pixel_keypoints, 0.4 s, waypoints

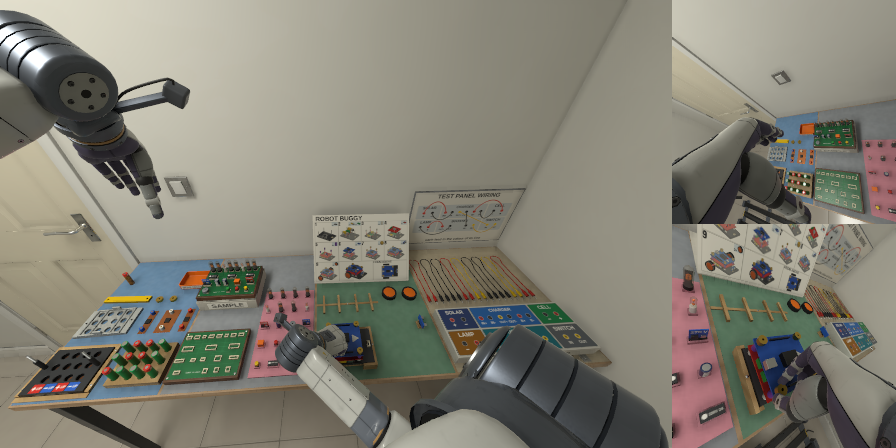R -22 379 669, 0 82 58, 71 -40 58, 3, tips 13 34 124, 16 60 125, 7 44 64, -10 41 57, -22 41 51. L -335 -47 413, 0 82 57, 61 46 -65, 96, tips 15 12 123, 21 -106 124, 4 -106 125, -13 -107 122, -28 -104 102. Base. Camera 787, 0 -82 -57

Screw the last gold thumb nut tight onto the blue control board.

R491655498490691502493685495t500499500i500500500m500501499r500501499l500500500 L282358497320480498316444498 B500500500
